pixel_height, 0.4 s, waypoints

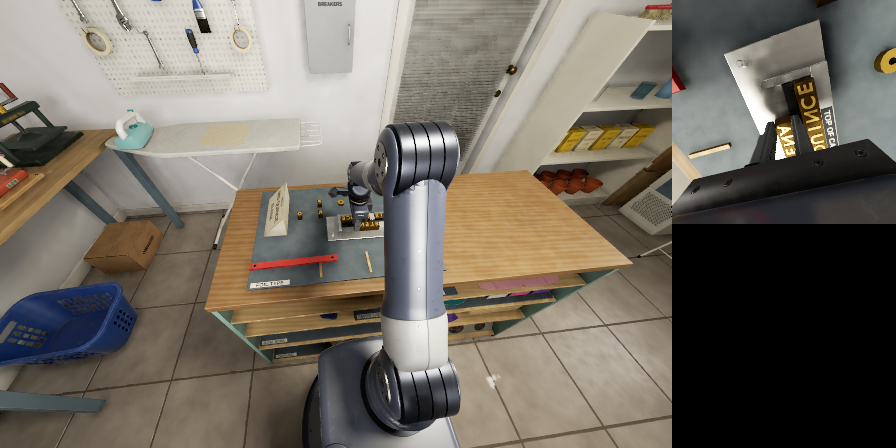R 74 613 538, 0 100 0, -9 0 100, 23. Base. Head -6 49. Camera 655, 0 75 66, 100 0 0

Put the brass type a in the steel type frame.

R355223042500500501515 B500500500
